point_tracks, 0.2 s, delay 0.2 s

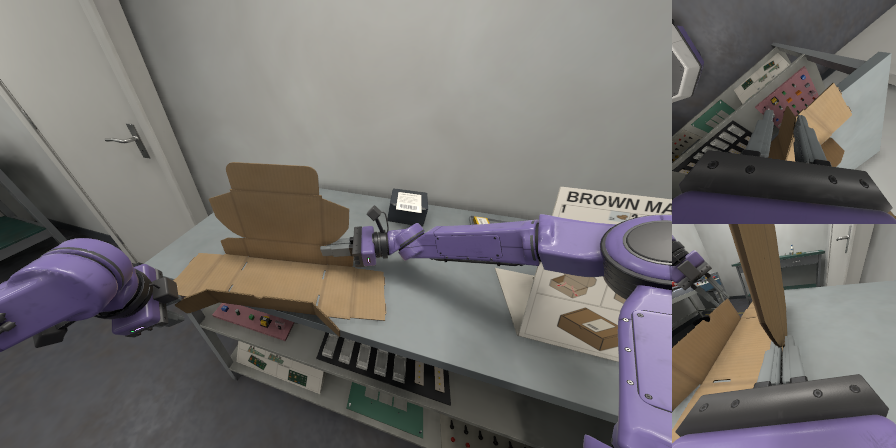R -24 63 574, -97 10 22, 11 -64 76, 6. L -321 169 439, -10 50 86, -43 -80 42, 31. Base. Camera 456, 0 -80 -60
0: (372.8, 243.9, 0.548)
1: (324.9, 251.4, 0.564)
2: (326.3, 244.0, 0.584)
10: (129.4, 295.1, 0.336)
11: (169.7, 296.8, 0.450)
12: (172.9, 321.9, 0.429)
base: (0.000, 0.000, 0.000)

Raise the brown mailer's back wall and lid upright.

0: (370.8, 245.3, 0.555)
1: (323.7, 251.8, 0.573)
2: (324.8, 246.3, 0.588)
10: (153.0, 266.2, 0.378)
11: (184.5, 288.3, 0.478)
12: (180.1, 297.5, 0.465)
